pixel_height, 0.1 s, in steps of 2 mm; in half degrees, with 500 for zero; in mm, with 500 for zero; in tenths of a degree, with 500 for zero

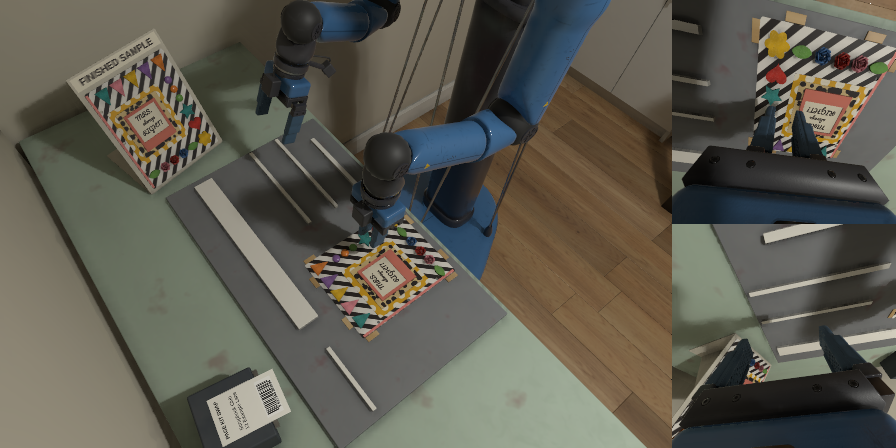R -131 765 741, -30 93 -22, 60 0 -80, 94. L 66 820 498, -5 100 -3, 60 1 -80, 26. Base. Camera 1692, 0 84 54, 100 0 0

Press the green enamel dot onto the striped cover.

R275122463 L393230449493500507533 B500500500
